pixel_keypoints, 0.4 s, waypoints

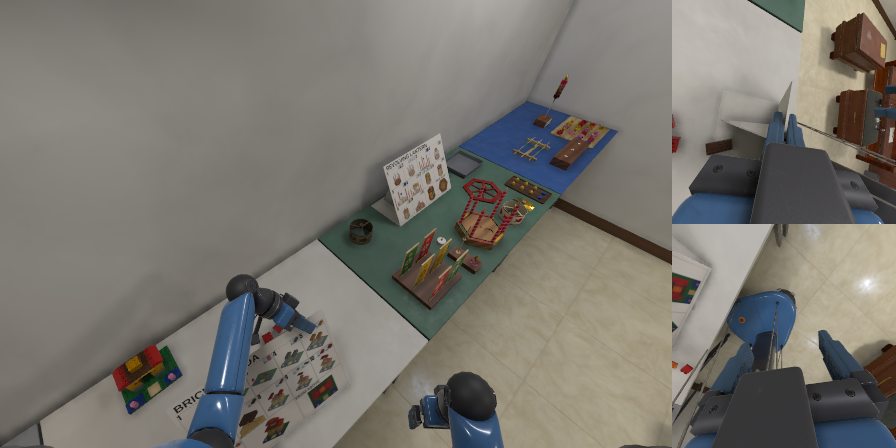R 221 438 649, 0 68 73, 100 2 -2, 94. L -76 282 808, 65 56 51, 51 17 -84, 7. Base. Camera 1025, 0 -68 -73

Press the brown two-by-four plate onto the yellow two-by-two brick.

R614775500 L439624500477659480467643520 B500500500
